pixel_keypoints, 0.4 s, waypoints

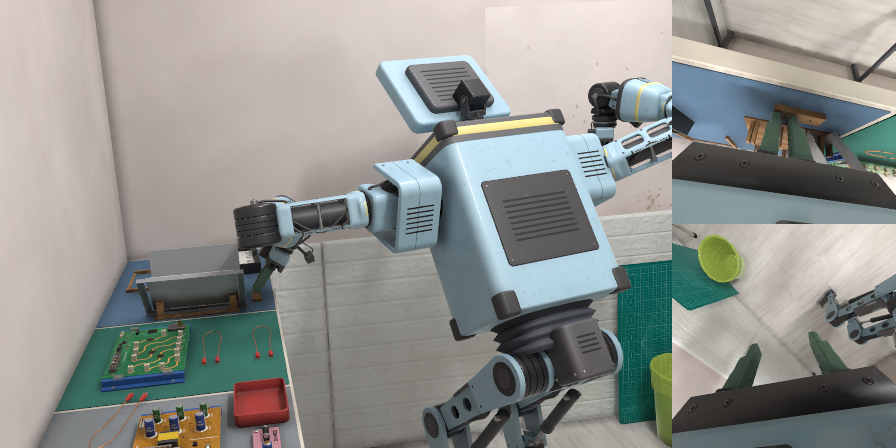R 762 -158 2051, 6 97 24, -33 24 -91, 67. L -206 164 1902, -53 84 13, 14 23 -96, 12. Base. Camera 1411, -6 -97 -24

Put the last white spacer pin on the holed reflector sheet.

R766353500764412500764420500 L444533501421592503420588497 B500500500
